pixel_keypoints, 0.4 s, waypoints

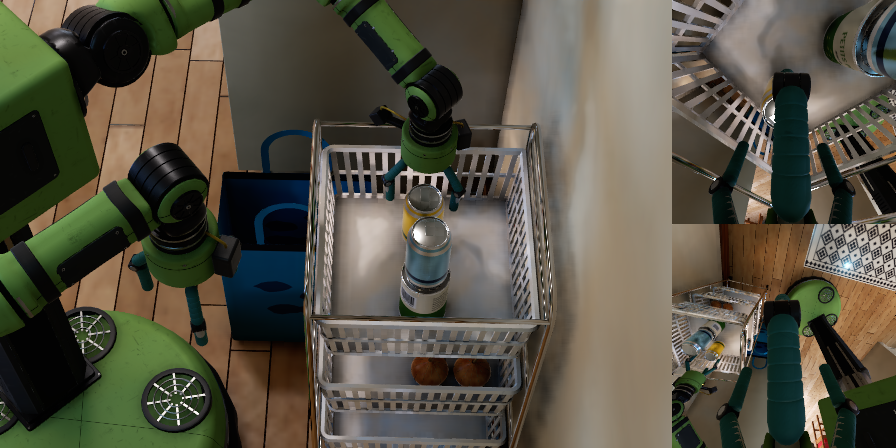R -166 88 1311, 1 56 83, -73 57 -38, 102. L 140 -56 1772, 1 57 82, -21 81 -55, 102. Camera 2240, -1 -56 -83

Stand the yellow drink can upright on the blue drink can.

R346526500 L589416534579528532591439531
